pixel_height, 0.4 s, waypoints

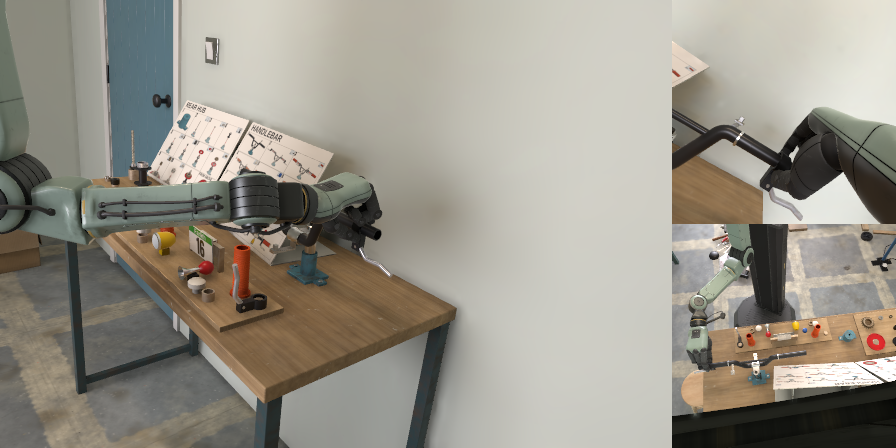R 79 304 869, 50 73 46, 59 -68 44, 11, tips 19 36 148, 20 79 150, 8 52 79, -13 49 71. Base. Camera 498, 4 33 94, 99 -11 0

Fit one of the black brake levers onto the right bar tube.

R359224194479498511489t504532488i505472489m500502497r500502497 B500500500
